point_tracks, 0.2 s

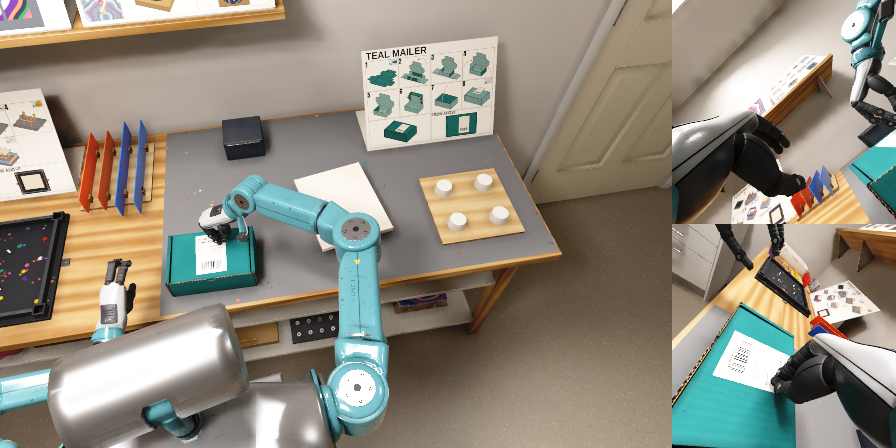R -296 39 1201, -1 57 82, -98 -17 11, 0, tips 12 44 123, 21 49 125, 4 51 125. L -473 120 1065, -10 -45 89, 6 89 45, 46, tips 15 -16 125, 21 -77 125, 4 -77 125. Base. Camera 1887, 0 -58 -82
0: (210.0, 210.6, 1.103)
1: (223.6, 239.0, 1.200)
2: (216.2, 237.7, 1.202)
3: (0.012, 0.044, 0.123)
4: (0.021, 0.049, 0.125)
5: (0.004, 0.051, 0.125)
10: (110.4, 307.6, 0.958)
11: (131.3, 287.6, 1.080)
12: (123.8, 263.3, 1.050)
13: (0.015, -0.016, 0.125)
14: (0.021, -0.077, 0.125)
15: (0.004, -0.077, 0.125)
base: (0.000, 0.000, 0.000)

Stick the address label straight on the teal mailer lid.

0: (210.7, 211.5, 1.107)
1: (224.6, 239.9, 1.204)
2: (217.1, 238.6, 1.206)
3: (0.015, 0.050, 0.121)
4: (0.021, 0.045, 0.123)
5: (0.004, 0.050, 0.125)
10: (110.6, 307.2, 0.960)
11: (131.5, 287.4, 1.081)
12: (124.0, 263.1, 1.051)
